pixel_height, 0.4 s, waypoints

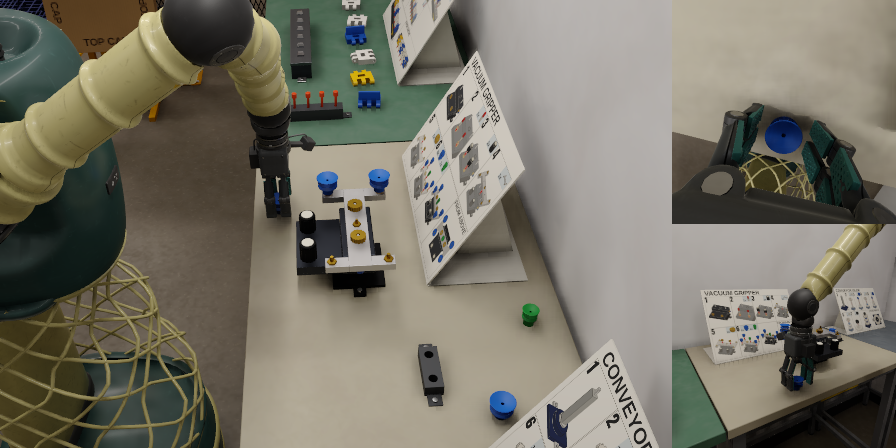R -151 985 1238, 0 100 0, 4 0 -100, 62. Camera 1017, -2 65 76, 100 3 0

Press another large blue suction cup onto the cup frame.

R278198033500501500466
